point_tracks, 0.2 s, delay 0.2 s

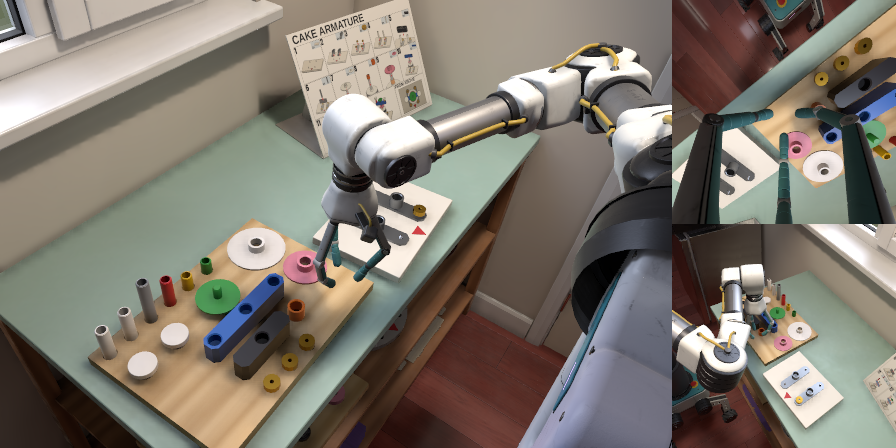R 11 83 945, -6 72 69, -98 -19 11, 39, tips 0 -25 199, 23 13 200, -23 13 199. Base. Camera 830, 7 -73 -69
0: (346.9, 220.7, 0.862)
1: (358.5, 275.2, 0.942)
2: (324.6, 268.3, 0.948)
3: (0.000, -0.025, 0.199)
4: (0.023, 0.013, 0.200)
5: (-0.023, 0.013, 0.199)
base: (0.000, 0.000, 0.000)

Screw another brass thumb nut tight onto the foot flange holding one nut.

0: (318.1, 252.0, 0.816)
1: (330.4, 296.1, 0.911)
2: (298.7, 309.7, 0.886)
4: (0.023, 0.013, 0.199)
